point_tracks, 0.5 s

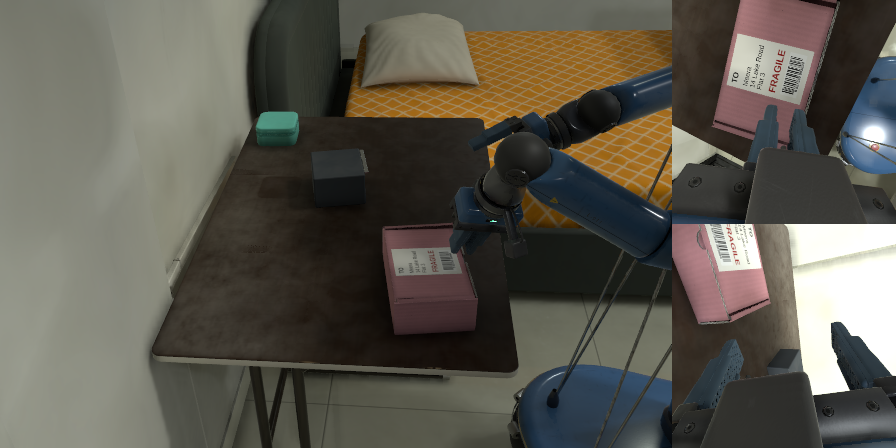R 270 -104 1274, -90 44 6, -40 -74 -53, 94. L 207 31 1142, -21 53 82, 98 7 21, 16. Camera 828, -4 -82 -57
0: (544.8, 136.1, 1.266)
1: (493.1, 190.0, 1.304)
2: (474.9, 140.4, 1.243)
10: (491.3, 201.0, 1.044)
11: (472.5, 243.0, 1.146)
12: (451.7, 241.5, 1.139)

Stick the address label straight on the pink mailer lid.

0: (544.2, 136.0, 1.267)
1: (492.6, 189.9, 1.305)
2: (474.3, 140.3, 1.244)
10: (535.8, 228.7, 0.949)
11: (518.7, 267.3, 1.067)
12: (454.6, 259.5, 1.028)
